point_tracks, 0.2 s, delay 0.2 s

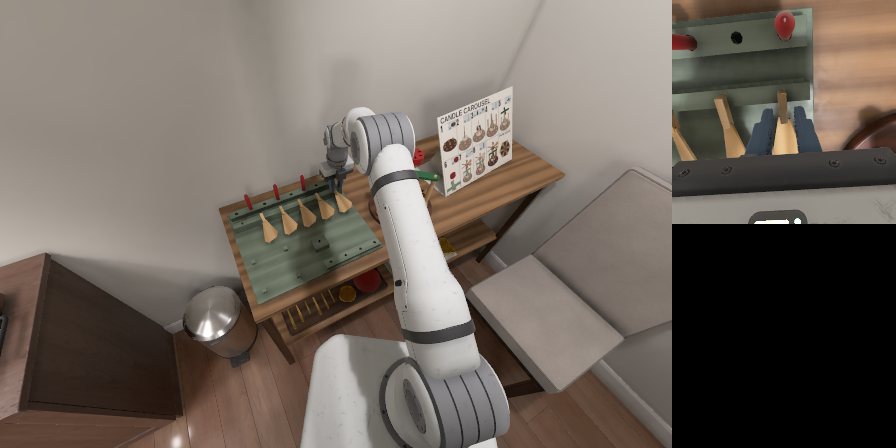R -1 -138 998, -3 56 82, 89 -36 28, 22. Camera 776, 0 -61 -79
0: (335.7, 161.6, 0.899)
1: (329.8, 187.8, 0.992)
2: (339.8, 184.1, 1.004)

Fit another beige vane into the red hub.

0: (335.7, 163.8, 0.908)
1: (329.8, 189.5, 1.002)
2: (339.7, 185.9, 1.013)
